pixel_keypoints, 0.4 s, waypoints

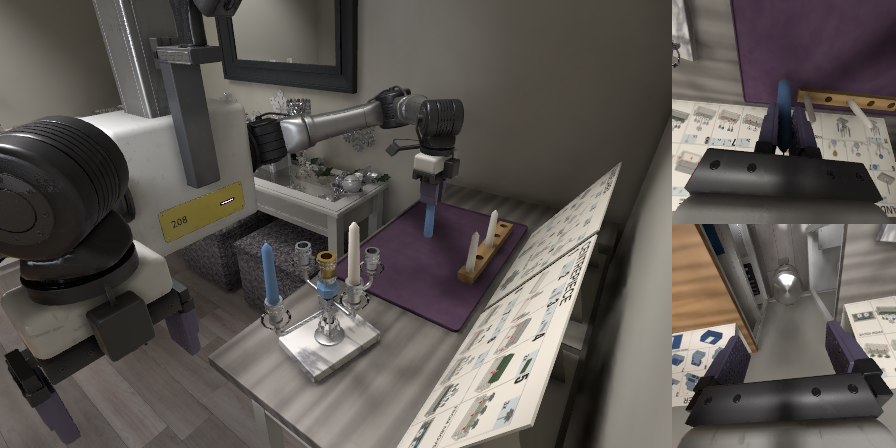R -178 126 320, 2 87 48, 62 -39 68, 94. L 214 -62 836, 2 88 48, 67 -37 64, 16. Base. Camera 593, -2 -88 -48

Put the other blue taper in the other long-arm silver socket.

R244543499 L555356379556442386547448390
